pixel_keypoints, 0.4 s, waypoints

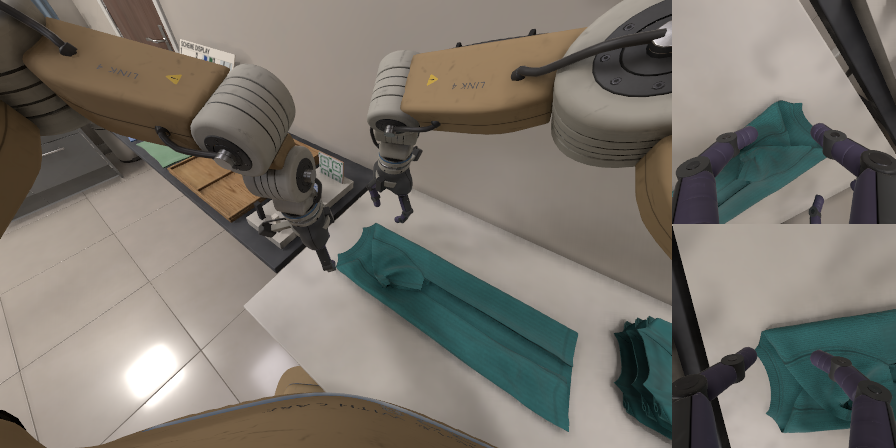R 127 -34 552, 11 55 83, 65 59 -48, 50, tips 0 -34 146, 0 33 147. L -16 51 471, 21 48 85, -19 -83 52, 49, tips 0 33 146, 0 -33 146. Base. Head 5 49. Camera 495, 0 -65 -76

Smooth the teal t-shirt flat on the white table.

R546446566533478558557500563t500500500i500500500 L494516580497528566518562572t500500500i500500500
